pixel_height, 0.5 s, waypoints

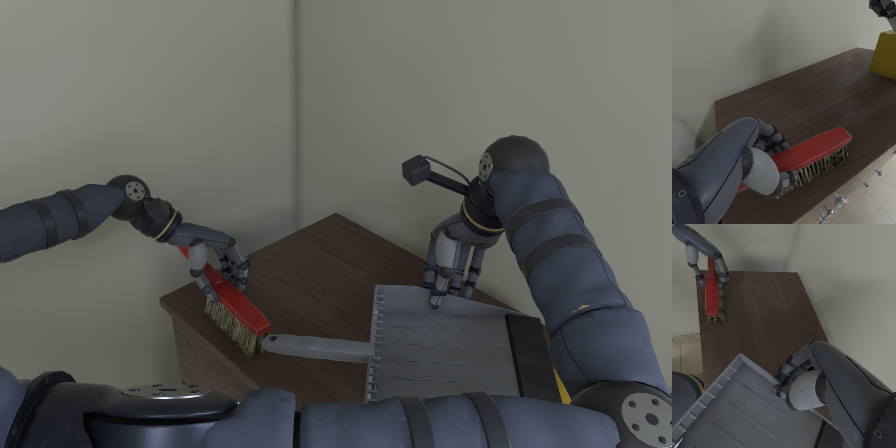R 142 500 629, -20 93 -30, -4 30 95, 0, tips 15 39 124, 22 53 125, 5 52 126, -12 49 122, -28 50 110. L -170 636 806, 28 89 -36, -83 4 -56, 30, tips 14 -24 125, 20 -69 125, 4 -68 125, -13 -66 122, -28 -65 109. Camera 694, 1 53 85, 100 -2 0

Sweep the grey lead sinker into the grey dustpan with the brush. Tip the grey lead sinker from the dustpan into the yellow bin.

R445283215502511529500t505538478i497481490m499489494r500496497l500500500 L225290058500500500485t502458482i500523492m501513495r501506499l500502500
